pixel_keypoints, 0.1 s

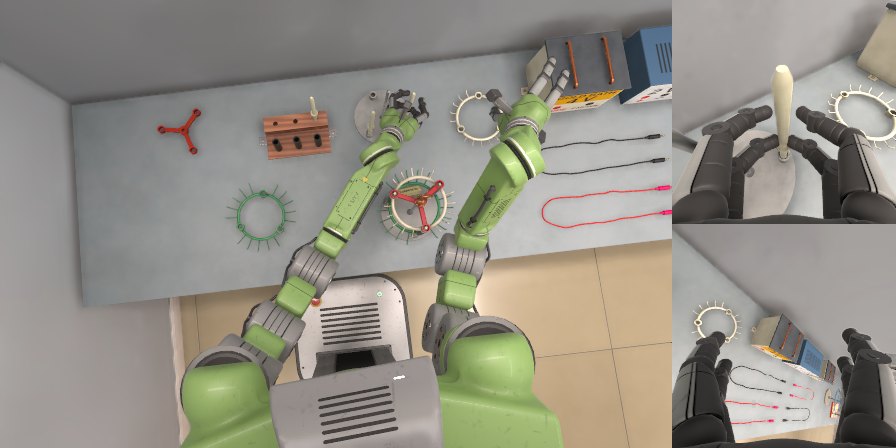R 395 -268 975, 35 -64 69, 51 -48 -71, 126, tips 18 -74 147, 18 74 147, -18 74 147, -18 -74 147. L 201 -324 1268, 40 -68 61, 88 47 -5, 25, tips 18 20 147, 18 -21 147, -18 -11 144, -18 11 143. Base. Camera 1345, -2 -11 -99

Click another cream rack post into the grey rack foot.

R685347500662339500719267500i500500500m500500500r500500500 L559356502t500500500i500500500m500517491r500484492 B500500500
